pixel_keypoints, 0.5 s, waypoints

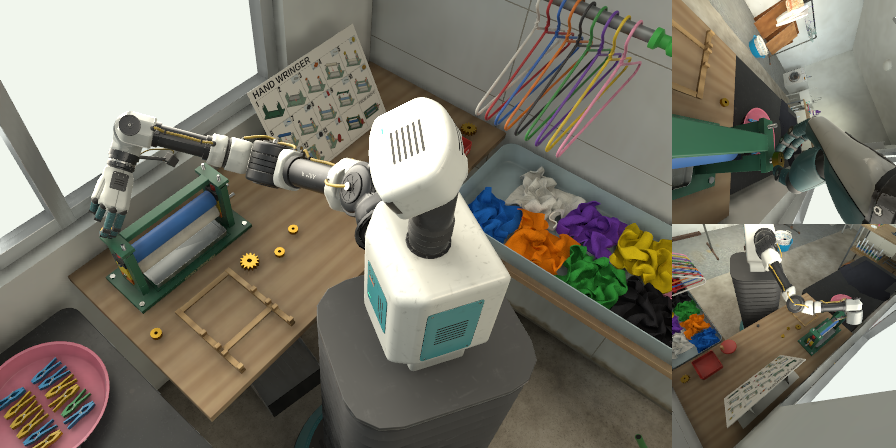R -512 8 1335, -49 73 47, 22 63 -75, 17, tips 14 32 124, 24 65 125, 6 63 125, -10 43 56, -22 42 50. Base. Camera 1255, 0 -62 -78

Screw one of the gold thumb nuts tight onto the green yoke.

R292452492275499497272509505t504525490i497485495m500489495r500500500l500500500 B500500500
